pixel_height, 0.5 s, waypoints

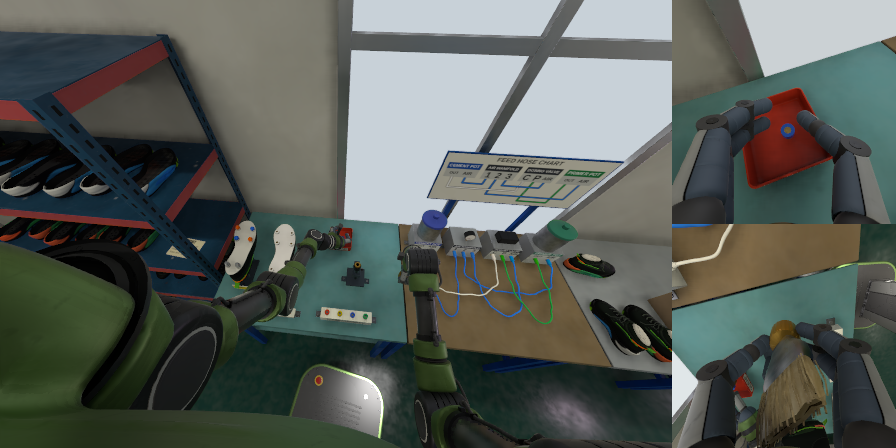R 253 777 365, 0 100 0, -24 0 -97, 25, tips 0 -22 145, 12 21 147, -12 20 146. L 31 904 643, 29 57 77, 87 17 -46, 28, tips 0 23 146, 12 -21 147, -12 -22 147. Base. Camera 989, 0 79 61, 100 0 0

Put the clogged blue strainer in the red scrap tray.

R405270240499499500485t500515495i500487496m500490497 L341229112500500500501t500501499i500500500m500500500 B500500500
